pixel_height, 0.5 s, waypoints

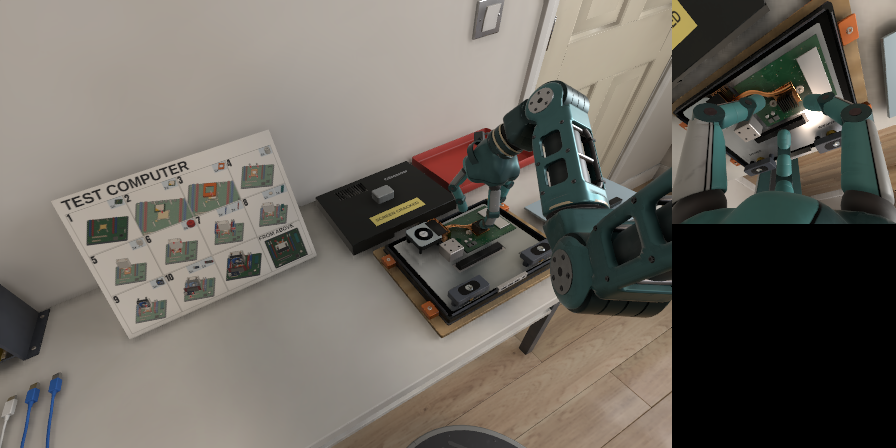R 244 474 520, 0 100 1, 83 1 -56, 52, tips 0 -34 152, 30 17 152, -30 17 152. Base. Camera 559, -9 67 74, 99 13 0

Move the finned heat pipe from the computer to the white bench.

R481214076499500500501t500500500i500500500m500500500 B500500500
